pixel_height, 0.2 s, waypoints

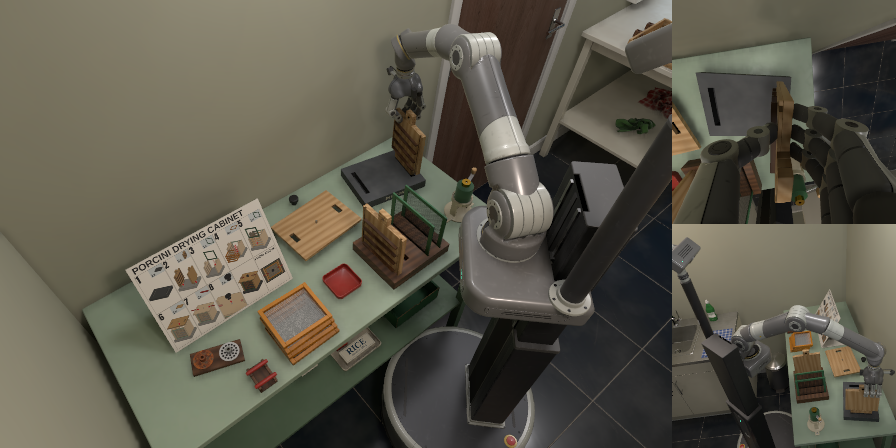R 229 1111 1410, 7 100 2, 89 -7 44, 10, tips 0 -18 175, 30 16 178, 0 15 178, -30 15 178. Base. Camera 1357, -1 77 64, 100 1 0

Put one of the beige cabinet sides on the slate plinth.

R403116242500500500490t500534481i500482493m500482493r500482493 B500500500
